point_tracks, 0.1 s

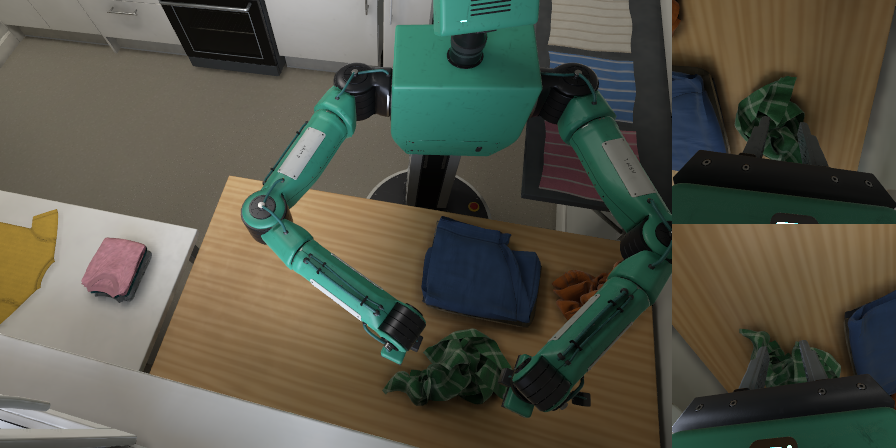R 151 278 1009, 12 39 91, 43 -85 30, 42. L 389 358 943, 14 37 92, -44 85 -28, 39. Base. Camera 1984, -9 -43 -90
0: (399.9, 333.0, 0.899)
1: (393.8, 353.2, 0.999)
2: (404.0, 328.8, 1.018)
10: (526.3, 384.0, 0.833)
11: (507.1, 398.5, 0.935)
12: (515.7, 372.9, 0.951)
base: (0.000, 0.000, 0.000)

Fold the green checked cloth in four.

0: (399.5, 335.9, 0.898)
1: (393.6, 357.5, 0.996)
2: (402.6, 330.2, 1.018)
10: (528.2, 383.8, 0.833)
11: (507.0, 401.6, 0.933)
12: (518.6, 371.0, 0.953)
